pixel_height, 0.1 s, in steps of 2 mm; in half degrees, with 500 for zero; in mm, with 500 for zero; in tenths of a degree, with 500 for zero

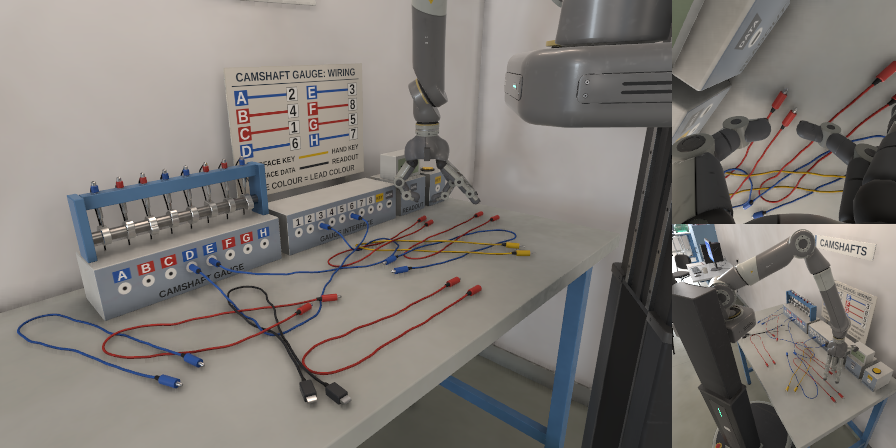R 227 341 1158, 1 100 2, 99 -1 -17, 29, tips 0 -27 158, 30 125 157, 0 25 160, -30 124 157. Base. Camera 1255, -1 33 95, 100 4 0

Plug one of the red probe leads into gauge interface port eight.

R423208443509499499500t500500501m500500500r500500500
